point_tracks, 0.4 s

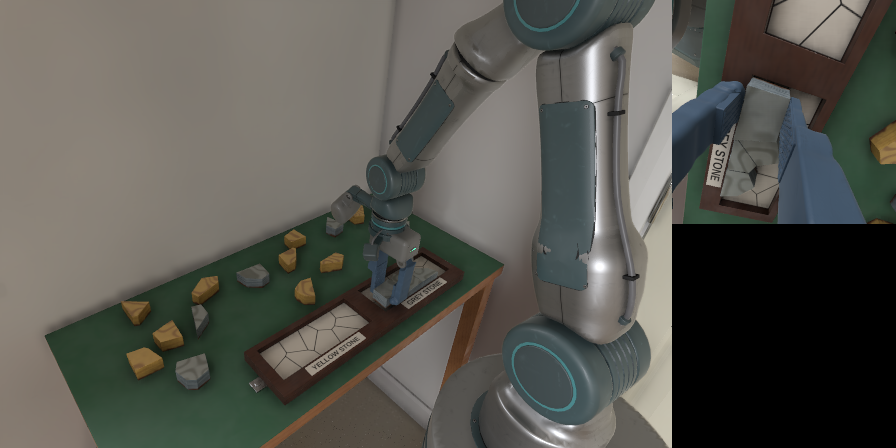R 87 123 893, -5 83 56, -70 -43 57, 36. Base. Camera 643, 5 -83 -55
0: (385.6, 235.8, 0.826)
1: (389.7, 292.3, 0.876)
2: (368.1, 277.9, 0.909)
base: (0.000, 0.000, 0.000)

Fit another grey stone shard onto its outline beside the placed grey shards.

0: (385.7, 242.8, 0.834)
1: (388.2, 297.4, 0.887)
2: (369.7, 284.8, 0.915)
